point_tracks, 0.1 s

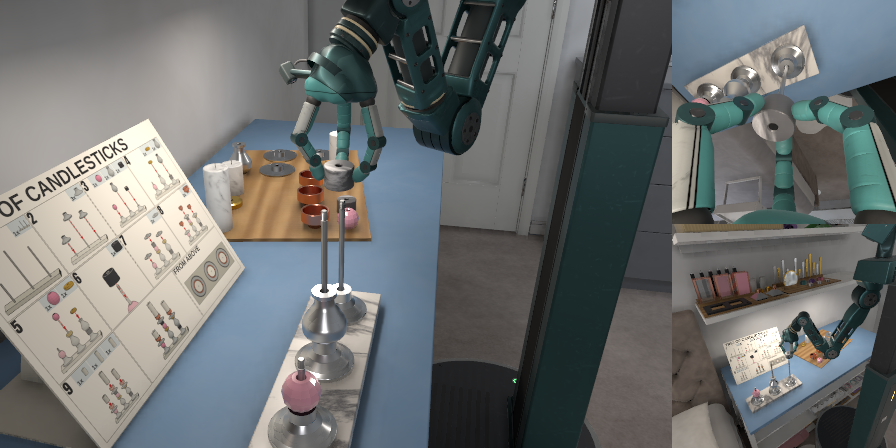R 6 -77 772, -2 94 35, 91 -13 40, 34, tips 0 -30 152, 15 9 148, -24 14 152. Base. Camera 1285, 1 -89 -45
0: (341.1, 76.6, 0.730)
1: (321.2, 168.5, 0.762)
2: (357.0, 164.8, 0.783)
3: (0.000, -0.030, 0.152)
4: (0.015, 0.009, 0.148)
5: (-0.024, 0.014, 0.152)
base: (0.000, 0.000, 0.000)

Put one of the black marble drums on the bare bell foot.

0: (342.8, 82.3, 0.731)
1: (328.5, 173.6, 0.765)
2: (354.0, 170.7, 0.781)
3: (0.000, -0.018, 0.147)
4: (0.012, 0.004, 0.145)
5: (-0.011, 0.002, 0.145)
